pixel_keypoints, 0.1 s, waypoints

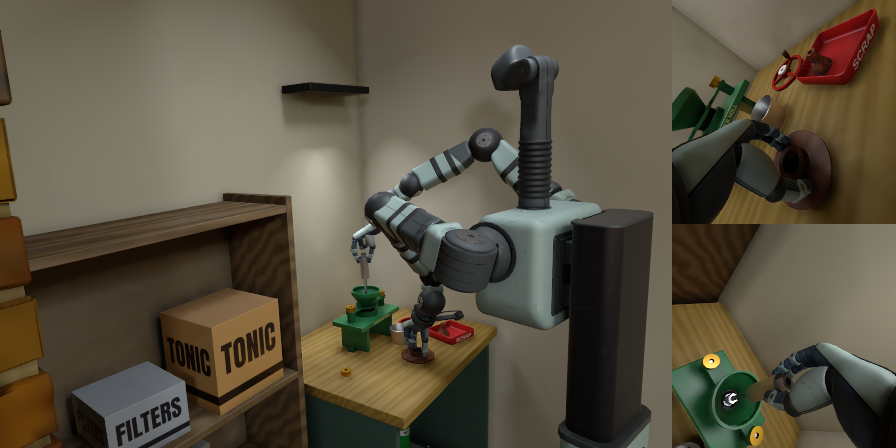R 85 105 1463, 6 98 18, -90 -3 42, 18, tips 13 24 105, 20 54 106, 5 55 105, -9 36 47. L 233 356 1378, 3 98 18, 32 16 -93, 52, tips 13 -7 104, 20 -71 105, 5 -72 105, -9 -33 55. Base. Camera 639, -5 -98 -18

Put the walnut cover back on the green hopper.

R525495501531554503523553499t503521493i498489497m500491496r500500500 L580625500588694497574677503t500500500i500500500m500500500r500500499 B500500500
